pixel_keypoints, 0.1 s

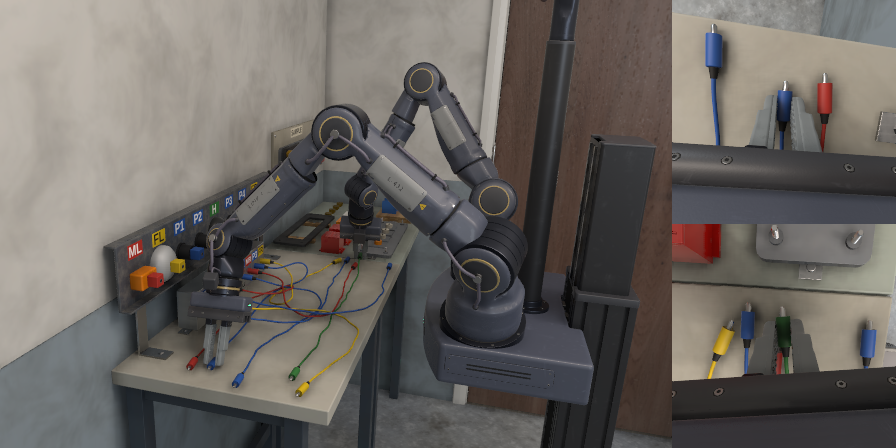R 69 85 1640, 2 77 64, 99 6 -10, 12. L -231 255 1089, -11 99 -13, -98 -8 19, 13. Base. Camera 571, 3 -96 -28

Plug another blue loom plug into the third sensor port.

R523484493516532492523532495 L386604500373698499383699501 B500500500
